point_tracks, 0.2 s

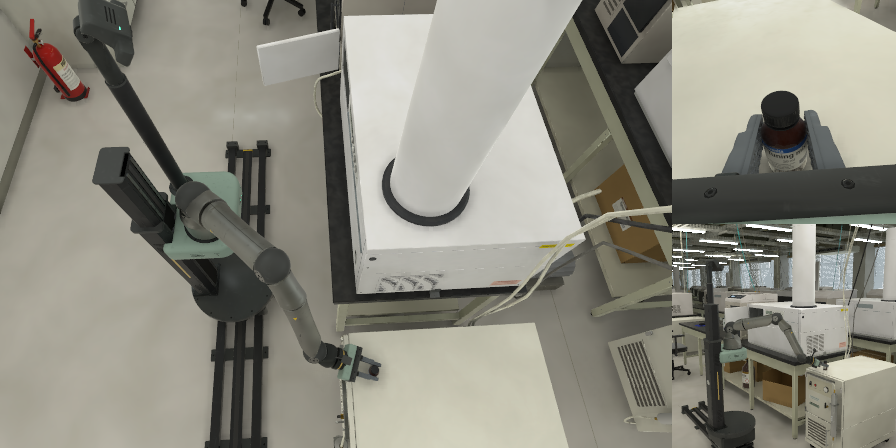R 132 491 1348, 90 38 23, -26 87 -42, 34. Base. Camera 2174, 2 -44 -90
0: (342.5, 359.7, 1.320)
1: (376.3, 362.2, 1.360)
2: (372.8, 378.9, 1.337)
base: (0.000, 0.000, 0.000)

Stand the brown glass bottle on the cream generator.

0: (342.5, 359.6, 1.320)
1: (377.2, 358.0, 1.366)
2: (371.9, 383.2, 1.331)
